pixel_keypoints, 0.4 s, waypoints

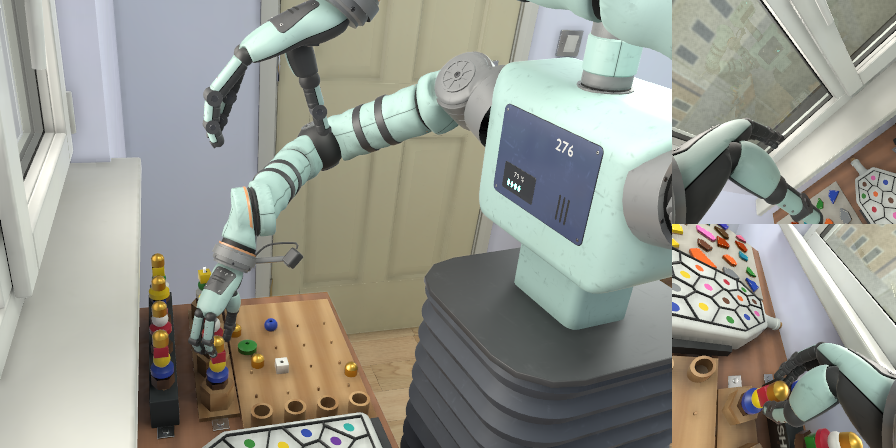R -175 176 918, -7 88 46, -52 36 -77, 26, tips 12 20 104, 20 59 105, 5 59 105. L -58 -85 548, -8 89 45, 92 -10 37, 81, tips 13 10 103, 18 -89 104, 3 -90 105. Base. Camera 705, 8 -89 -45

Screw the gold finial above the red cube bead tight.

R380571501380658504383689495t500500500i500500500m500500500 L439145500 B500500500
